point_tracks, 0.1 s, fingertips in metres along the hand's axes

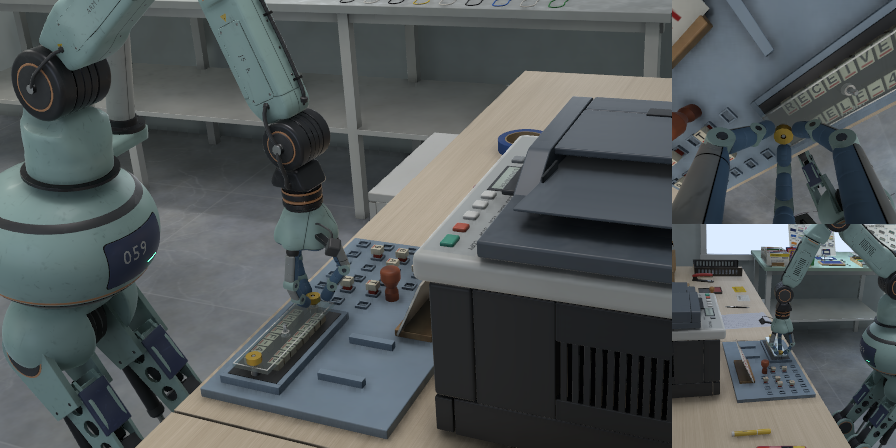R -36 106 1561, 8 90 43, -100 5 7, 24, tips 0 -20 146, 16 10 146, -17 10 146. Base. Camera 811, -9 -90 -42
0: (304.1, 221.3, 1.510)
1: (325.5, 291.5, 1.560)
2: (297.1, 292.9, 1.563)
3 thumb: (0.000, -0.020, 0.146)
4 index: (0.016, 0.010, 0.146)
5 middle: (-0.017, 0.010, 0.146)
base: (0.000, 0.000, 0.000)

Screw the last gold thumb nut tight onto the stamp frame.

0: (304.3, 221.1, 1.510)
1: (324.6, 288.4, 1.569)
2: (297.7, 296.1, 1.553)
3 thumb: (0.000, -0.021, 0.145)
4 index: (0.018, 0.011, 0.146)
